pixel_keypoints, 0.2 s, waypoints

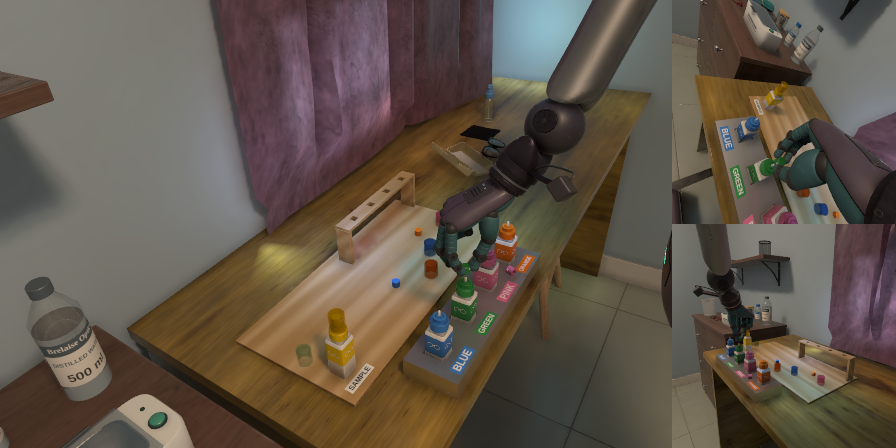R 201 62 789, 9 84 54, -99 11 -1, 7, tips 15 36 125, 24 57 125, 6 58 125, -10 42 56, -22 42 51. Base. Camera 635, -9 -84 -54

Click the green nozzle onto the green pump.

R634459499635558500623561499t502519493i498492498m500491496r500501500l501499501 B500500500
